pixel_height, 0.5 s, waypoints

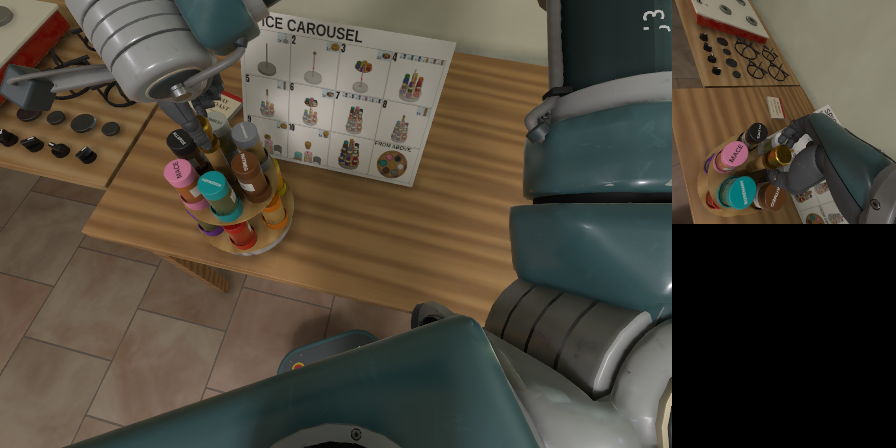R -194 345 305, 0 100 0, -40 0 92, 40, tips 15 20 124, 24 75 126, 6 74 125, -10 40 66, -22 39 60. Base. Head -17 66. Camera 642, 0 91 41, 100 0 0

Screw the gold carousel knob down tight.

R199124297501419500487t500507500i500496499m501493500r500500500l501499500 B500500500 E501500
